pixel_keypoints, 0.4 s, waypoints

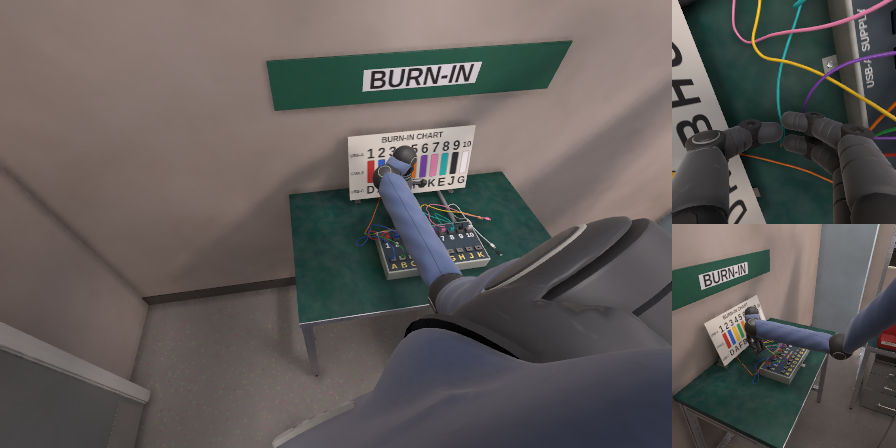R 255 -66 1212, 12 57 81, -18 82 -55, 0, tips 0 -13 158, 15 6 160, -15 10 160. Base. Head -35 50. Camera 953, 0 -64 -77

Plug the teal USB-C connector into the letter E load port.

R557452460564464470569473467t500506497i500495498m500495498 B500500500 E501500
